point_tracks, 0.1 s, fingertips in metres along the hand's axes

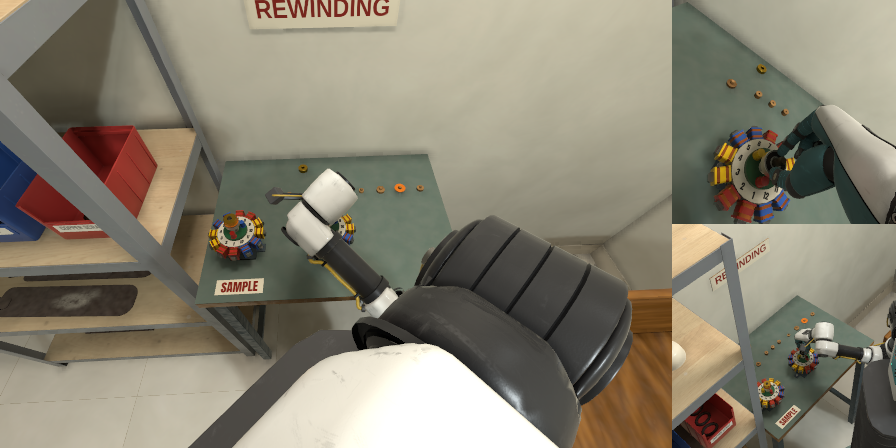R -21 -23 727, 0 56 83, 2 -82 56, 7, tips 14 31 125, 15 62 125, 6 44 75, -10 41 66, -22 39 60. Base. Head -45 55. Camera 1528, 0 -57 -82
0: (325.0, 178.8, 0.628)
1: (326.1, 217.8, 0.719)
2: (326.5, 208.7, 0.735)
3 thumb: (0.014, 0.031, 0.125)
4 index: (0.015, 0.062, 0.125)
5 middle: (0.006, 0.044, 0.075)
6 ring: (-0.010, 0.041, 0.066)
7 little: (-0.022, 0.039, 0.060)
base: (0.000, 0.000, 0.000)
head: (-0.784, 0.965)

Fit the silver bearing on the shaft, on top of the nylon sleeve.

0: (325.0, 176.3, 0.623)
1: (326.2, 216.6, 0.713)
2: (326.7, 206.4, 0.730)
3 thumb: (0.018, 0.030, 0.124)
4 index: (0.014, 0.069, 0.125)
6 ring: (-0.009, 0.041, 0.066)
7 little: (-0.021, 0.039, 0.060)
